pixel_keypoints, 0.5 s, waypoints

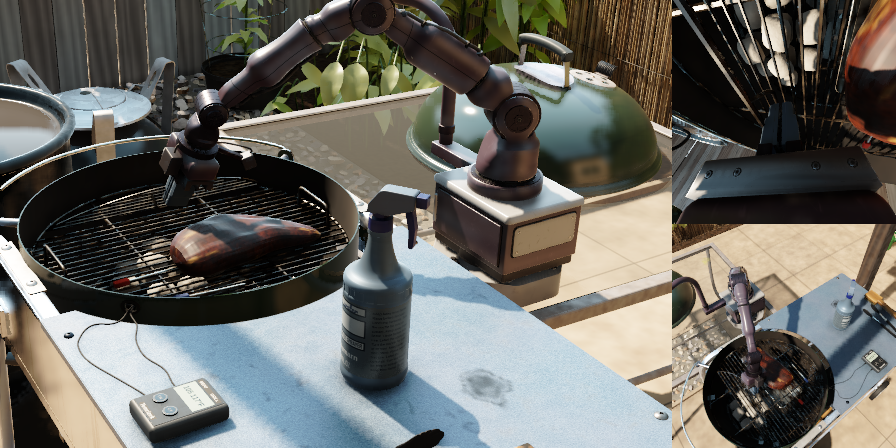R -272 -46 1845, -39 77 51, 49 64 -59, 2. Camera 1641, 2 -90 -44

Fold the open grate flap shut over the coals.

R364364502333435504342456500
